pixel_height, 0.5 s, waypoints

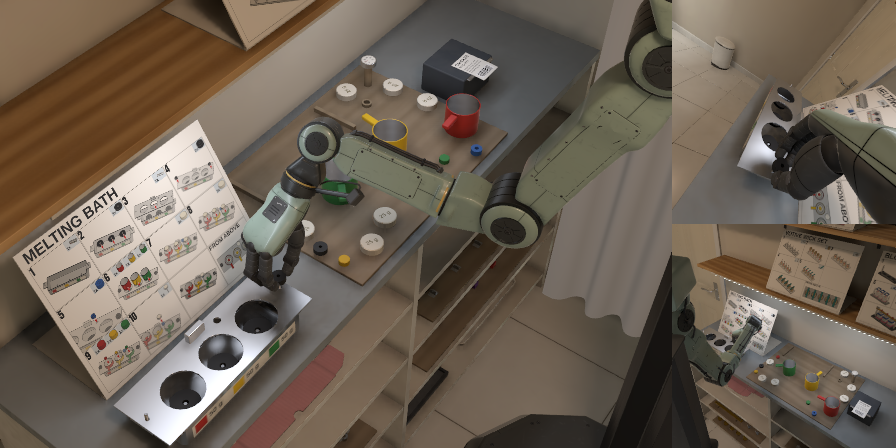R -102 1331 1145, 0 100 0, -73 0 -68, 19, tips 19 38 149, 30 77 150, 8 75 150, -14 51 68. Base. Camera 1422, 0 72 69, 100 0 0

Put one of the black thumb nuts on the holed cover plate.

R279275084500500500486t501512497i499494498m500493497r500500500 B500500500
